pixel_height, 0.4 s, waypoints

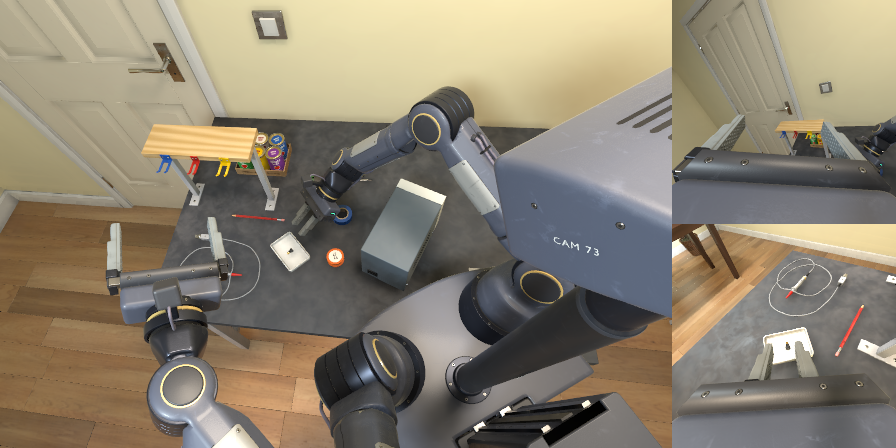R -173 922 491, -64 65 -41, -51 4 86, 30. L -272 452 242, -32 7 94, 87 41 27, 110. Base. Camera 1036, -7 88 47, 100 8 0

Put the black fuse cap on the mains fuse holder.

R293238056509487495500 L165230584500500500500 B500500500
